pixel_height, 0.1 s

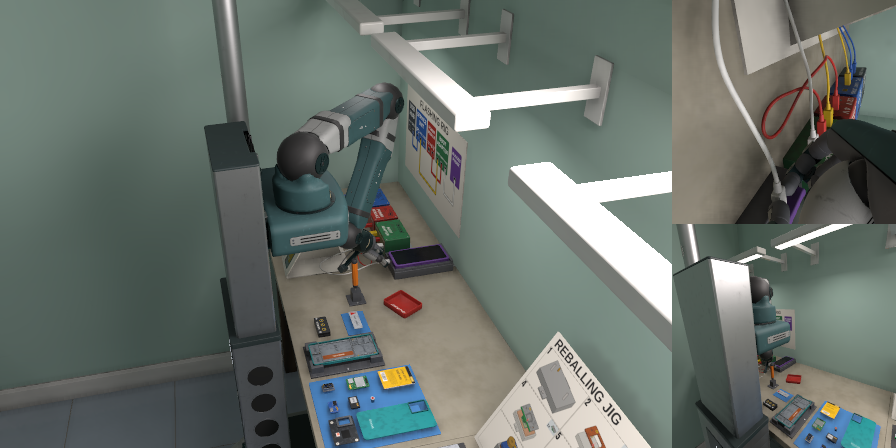R 118 1065 1526, 70 71 4, -19 12 97, 3, tips 18 35 106, 18 58 107, 6 46 62. Base. Camera 1095, -1 52 85, 100 3 0

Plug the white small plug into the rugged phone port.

R387261030500501500497t501516491i503485490m500500500 B500500500
